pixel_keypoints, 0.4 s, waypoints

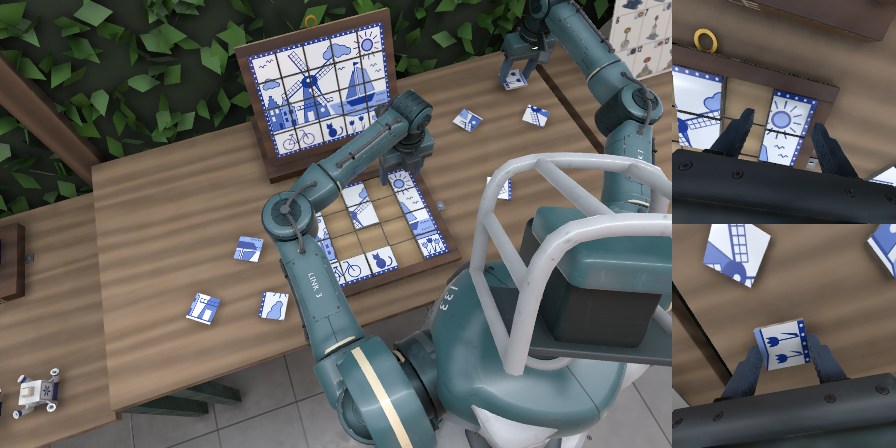R 459 -382 1076, 3 44 90, -98 20 -7, 54. L 146 -114 954, 4 44 90, 94 -31 11, 69. Base. Camera 864, -4 -44 -90

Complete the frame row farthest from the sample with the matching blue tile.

R668278426662324440643344428 L508427451526457462492488451 B500500500
